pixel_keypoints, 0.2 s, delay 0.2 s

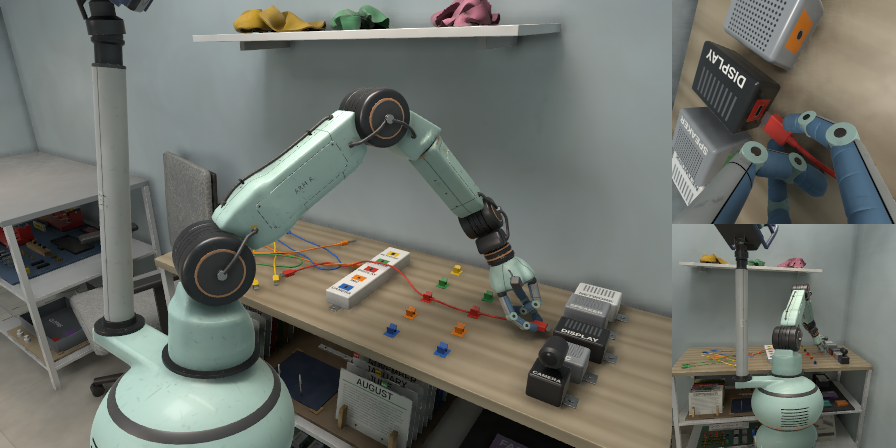R 425 210 1027, 46 89 -2, -64 35 68, 24, tips 0 28 102, 16 -2 144, -15 -1 144. Base. Camera 622, -3 -93 -37

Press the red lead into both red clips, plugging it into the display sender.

R676573493708645499695649489t500500500i478498489m522498489 B500500500
